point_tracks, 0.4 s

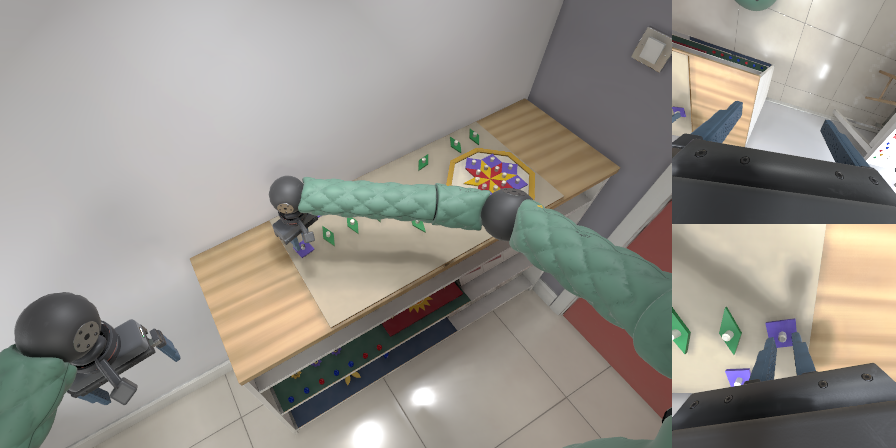R -96 51 1131, 8 57 82, -73 60 -35, 23. L -323 248 675, 8 57 81, -83 49 -26, 110. Base. Camera 990, -8 -57 -82
0: (293.0, 215.8, 1.033)
1: (306.0, 236.6, 1.138)
2: (294.3, 246.1, 1.123)
10: (98.1, 350.5, 0.577)
11: (99.6, 397.8, 0.657)
12: (175.2, 351.2, 0.692)
base: (0.000, 0.000, 0.000)

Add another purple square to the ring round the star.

0: (294.7, 219.1, 1.046)
1: (307.5, 239.5, 1.151)
2: (295.8, 248.8, 1.137)
10: (98.3, 350.3, 0.577)
11: (99.8, 397.6, 0.657)
12: (175.4, 351.1, 0.692)
